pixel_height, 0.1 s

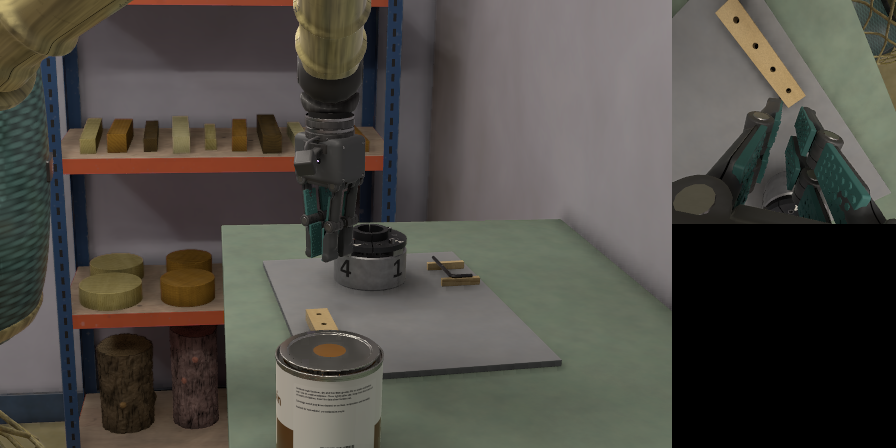R -2 395 1240, 1 100 1, -75 0 67, 16. Base. Camera 517, 0 29 96, 100 -2 0

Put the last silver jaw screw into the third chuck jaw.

R320254121499526501500 B500500500
